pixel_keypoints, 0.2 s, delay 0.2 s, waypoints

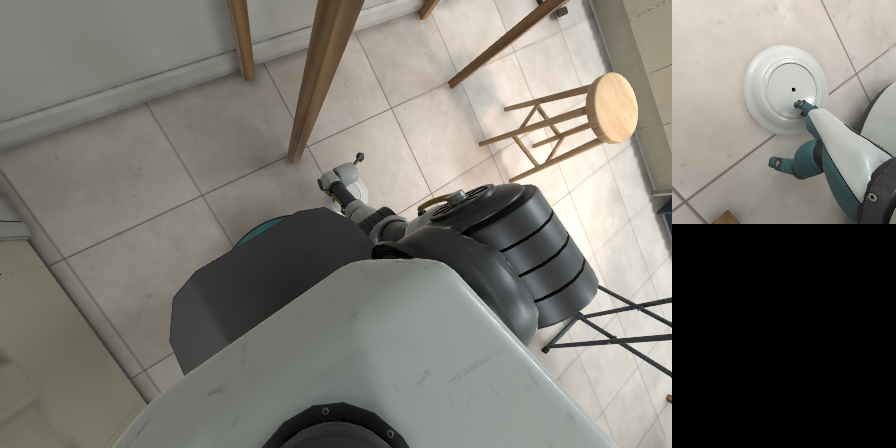R -29 -188 977, -63 -33 70, 48 55 69, 96, tips 20 28 125, 26 140 100, 0 143 109, -17 142 101, -34 117 93. Base. Head -35 65. Camera 1015, 27 -2 -96

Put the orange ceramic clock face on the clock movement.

R510444503485420501498447502t500500500i500501499m497495504r500500500l499501498 B614604381 E501500
